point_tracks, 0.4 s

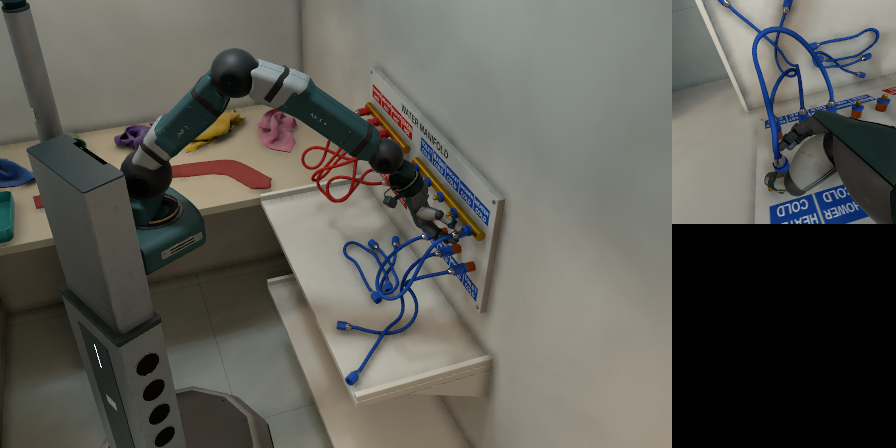R 263 21 1549, 84 52 -18, -7 42 91, 43, tips 15 22 124, 21 72 125, 5 88 126. Base. Camera 2046, 0 -81 -59
0: (407.4, 204.9, 1.571)
1: (457.0, 226.7, 1.521)
2: (450.7, 238.2, 1.578)
3: (0.015, 0.022, 0.124)
4: (0.021, 0.072, 0.125)
5: (0.005, 0.088, 0.126)
base: (0.000, 0.000, 0.000)

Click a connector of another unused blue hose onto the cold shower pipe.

0: (384.9, 200.1, 1.599)
1: (430.3, 225.2, 1.550)
2: (427.4, 233.0, 1.602)
3: (0.015, 0.022, 0.125)
5: (0.004, 0.072, 0.126)
base: (0.000, 0.000, 0.001)
